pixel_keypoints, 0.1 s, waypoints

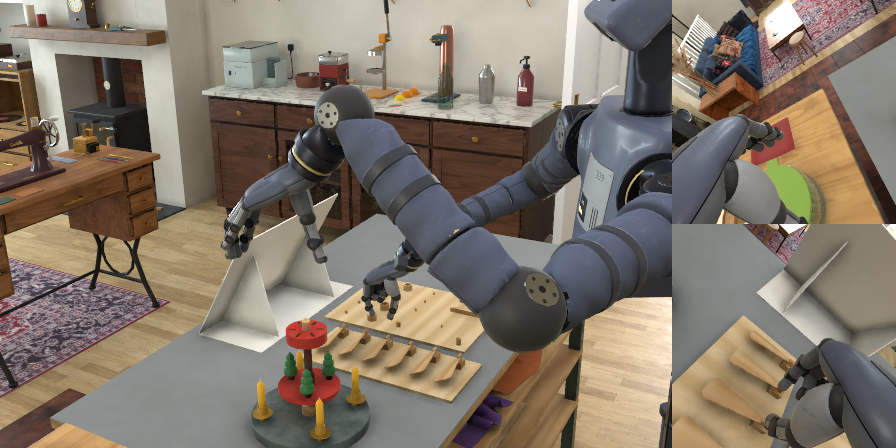R 102 200 1819, 3 94 35, -89 -13 44, 16, tips 15 25 125, 15 69 126, 6 43 74, -10 40 66, -22 39 60. L -77 36 1091, 3 94 35, 94 10 -34, 96, tips 15 12 123, 21 -106 124, 4 -106 125, -13 -107 122, -28 -104 102. Base. Camera 930, -3 -94 -35

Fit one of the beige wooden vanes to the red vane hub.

R547570514554643515542640513t500500500i499500500m501500499r500500500l500500500 L438412500 B500500500
